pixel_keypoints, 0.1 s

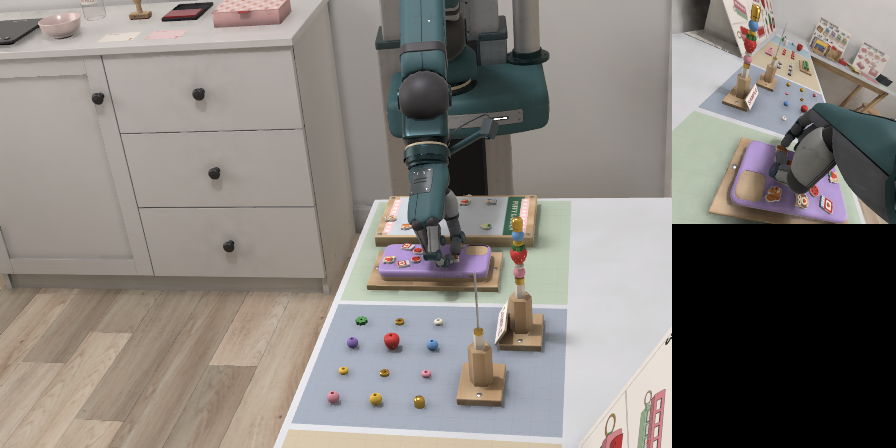R 162 52 1365, 37 88 31, -47 46 -75, 3, tips 18 33 107, 18 58 108, 6 44 67. Camera 733, -12 -88 -46

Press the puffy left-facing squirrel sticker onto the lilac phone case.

R583445503617554500612564502t500503498i501497499m500500500
